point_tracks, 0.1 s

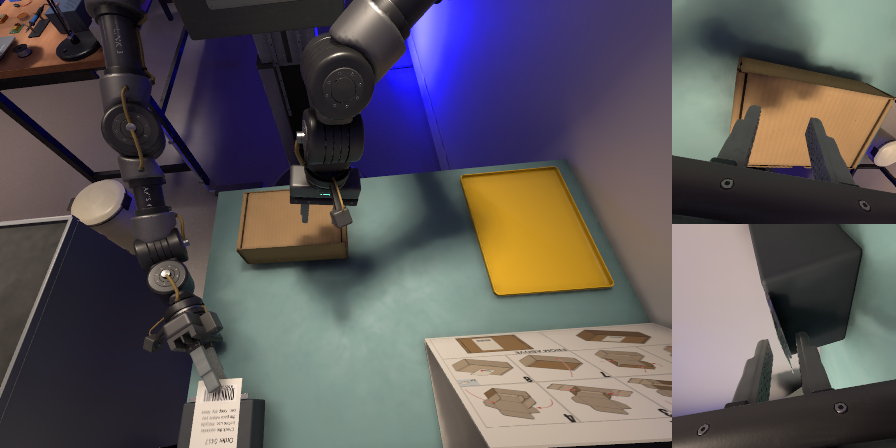R -203 270 556, 55 75 -37, 8 39 92, 24. L -30 -15 616, -12 49 86, -99 -3 -12, 44. Base. Camera 1522, -9 -49 -87
0: (188.6, 321.1, 0.600)
1: (210.2, 382.3, 0.536)
2: (221.0, 380.9, 0.576)
10: (324.9, 175.8, 0.513)
11: (301.9, 214.6, 0.612)
12: (336.0, 215.6, 0.620)
base: (0.000, 0.000, 0.000)

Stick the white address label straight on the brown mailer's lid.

0: (188.6, 321.2, 0.600)
1: (213.3, 382.0, 0.547)
2: (218.2, 381.3, 0.565)
10: (324.8, 175.8, 0.513)
11: (301.7, 214.6, 0.612)
12: (335.8, 215.6, 0.620)
